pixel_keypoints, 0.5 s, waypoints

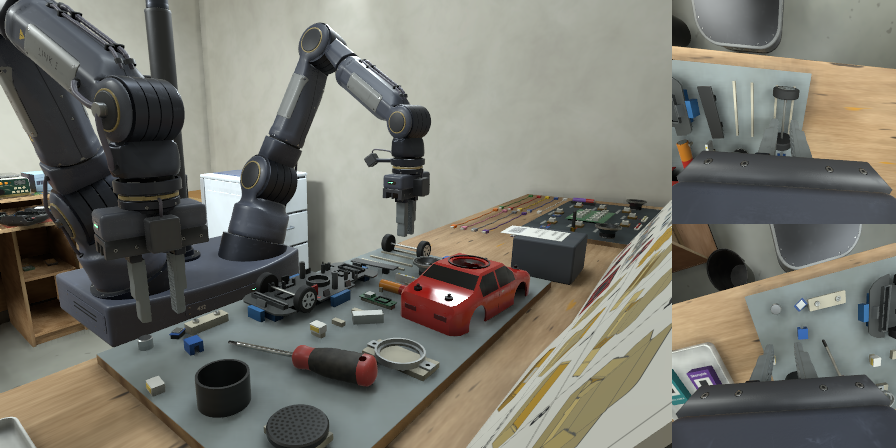R -207 97 512, 1 97 23, 77 -15 62, 28. L 149 12 925, 1 97 23, 66 -18 73, 16. Base. Camera 298, -1 -97 -23

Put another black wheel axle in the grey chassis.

R315472500 L570443506573522505564528506 B500500500
